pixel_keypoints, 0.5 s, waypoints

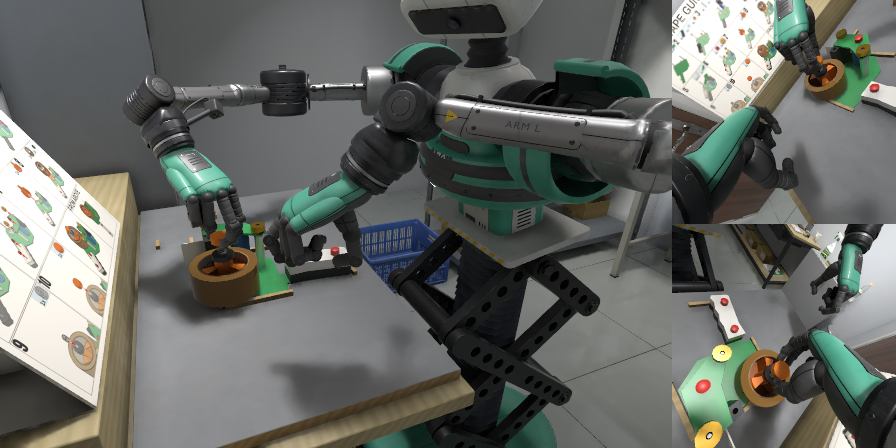R -182 16 683, 1 90 44, 79 26 -55, 27, tips 15 27 124, 24 69 125, 6 69 125, -10 40 65, -21 39 59. L -26 56 544, 0 90 43, 100 1 -3, 26, tips 16 -19 107, 17 -75 107, 7 -44 74, -10 -41 66, -21 -39 59. Base. Camera 440, -1 -90 -43

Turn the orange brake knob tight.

R374402504387507502382519501t501514496i499490498m499492498r500500494l500500495 L477429501499566500458565501t501500499i500500500m500500500l499500499 B500500500
